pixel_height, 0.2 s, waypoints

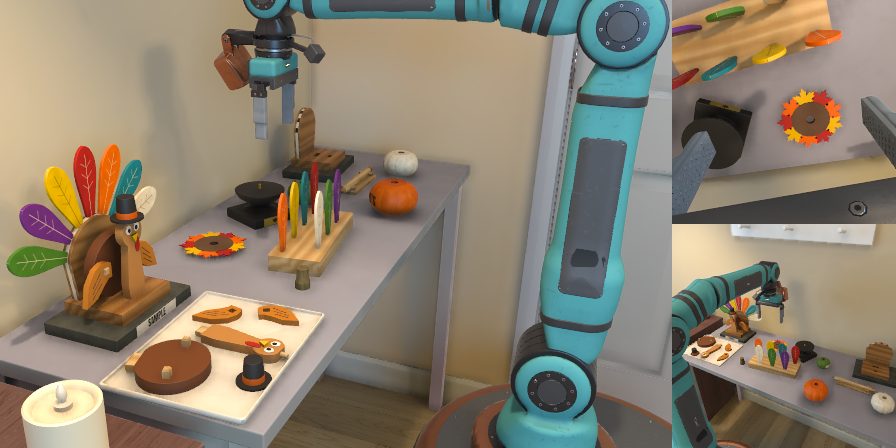R -103 307 1241, 0 100 0, -31 0 -95, 110. Base. Camera 556, 1 37 93, 100 -2 0

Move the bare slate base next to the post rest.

R275123248500501500500
